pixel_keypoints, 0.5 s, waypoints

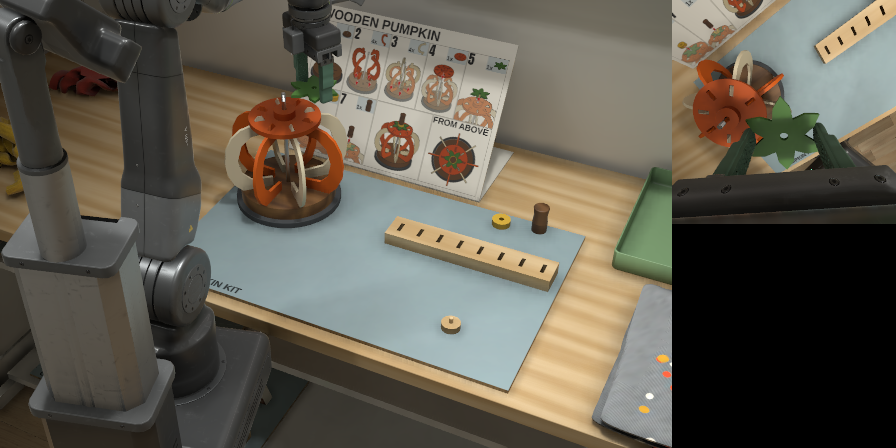R -37 -233 1680, 3 79 61, 54 50 -68, 65. Camera 1137, -2 -79 -61

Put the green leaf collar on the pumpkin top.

R442197552436276547458303553
